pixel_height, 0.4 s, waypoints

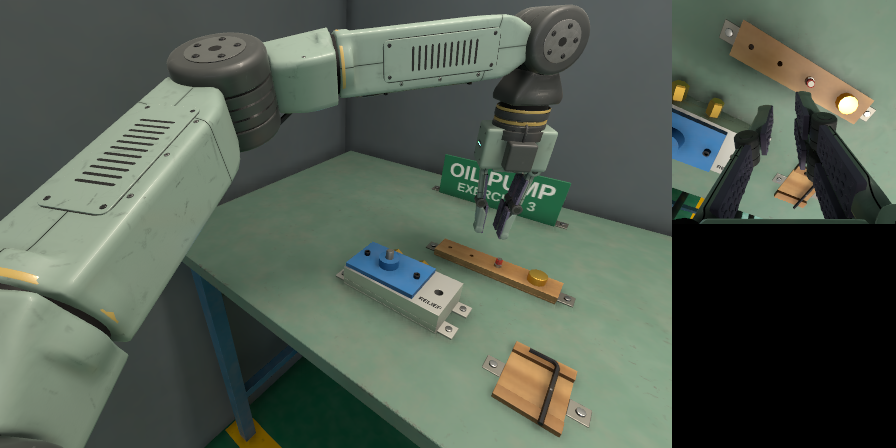R 239 266 441, 0 100 0, 98 0 -19, 20. Camera 373, 0 52 85, 100 1 0

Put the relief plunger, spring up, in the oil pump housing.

R505244061501489500501
